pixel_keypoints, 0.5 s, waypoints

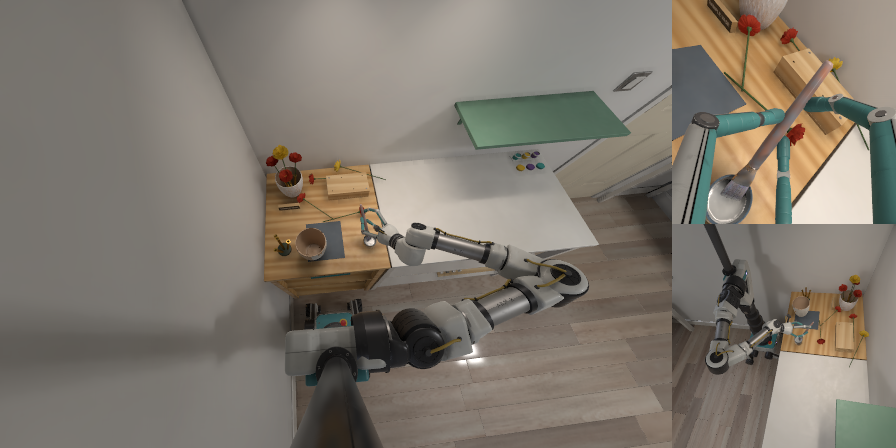R 122 -26 990, -48 -42 77, 82 -53 22, 30, tips 0 -5 198, 25 15 199, -26 14 200. Base. Camera 1853, -1 -42 -91

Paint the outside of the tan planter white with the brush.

R538500487519486492526480489t500518492i498487498m501487498 B500500500
